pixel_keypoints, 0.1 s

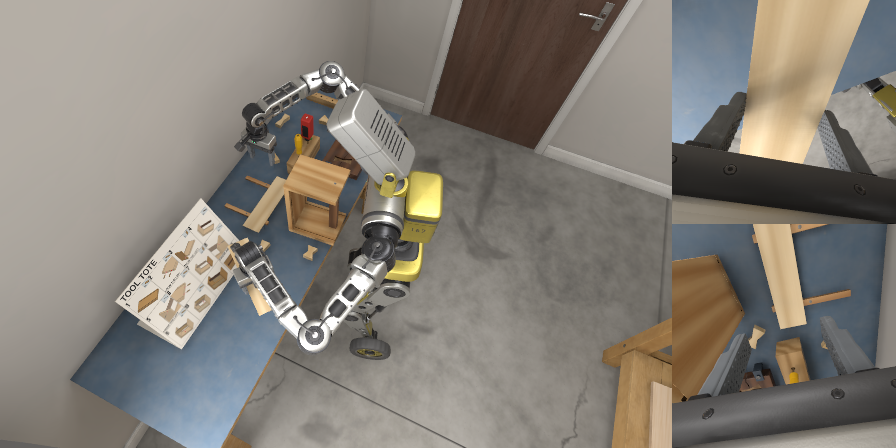R -265 -237 1538, -2 52 85, -91 -37 20, 70. L -249 194 1364, -3 52 85, 88 -39 27, 71. Base. Camera 1473, 3 -52 -85

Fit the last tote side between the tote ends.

R423369507 L416565500434581499409597501
